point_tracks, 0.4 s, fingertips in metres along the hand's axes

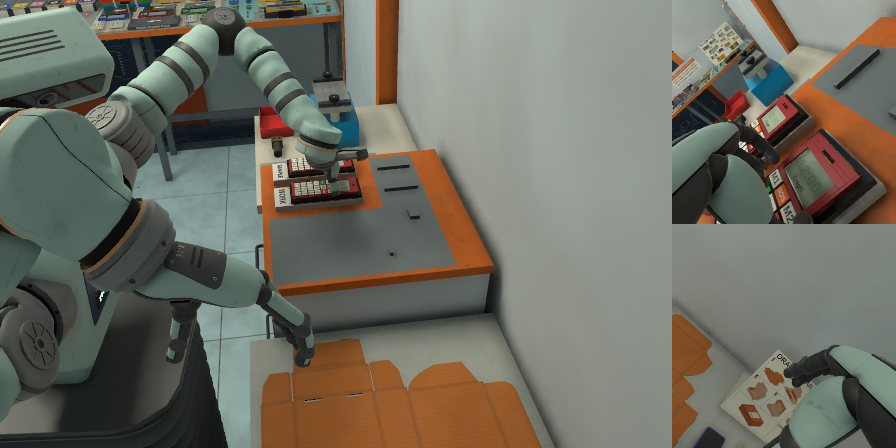R -77 98 471, 4 80 60, 100 -5 0, 81, tips 13 -10 103, 18 89 104, 3 90 105. L -3 -83 1300, 17 77 62, 12 61 -78, 35, tips 13 -8 93, 13 -73 94, 6 -38 54. Base. Camera 1666, -4 -80 -60
0: (211.7, 226.5, 0.400)
1: (173.2, 351.4, 0.472)
2: (300.9, 345.0, 0.471)
3 thumb: (0.013, -0.010, 0.103)
4 index: (0.018, 0.089, 0.104)
5 middle: (0.003, 0.090, 0.105)
10: (323.9, 137.6, 1.226)
11: (335.3, 192.1, 1.279)
12: (332.2, 178.0, 1.322)
13 thumb: (0.013, -0.008, 0.093)
14 index: (0.013, -0.073, 0.094)
15 middle: (0.006, -0.038, 0.054)
base: (0.000, 0.000, 0.000)

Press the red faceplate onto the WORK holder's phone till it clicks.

0: (211.7, 226.6, 0.400)
1: (173.2, 351.5, 0.472)
2: (300.9, 345.2, 0.471)
10: (323.9, 136.1, 1.224)
11: (335.3, 190.9, 1.276)
12: (332.1, 176.5, 1.320)
13 thumb: (0.013, -0.007, 0.094)
15 middle: (0.006, -0.037, 0.060)
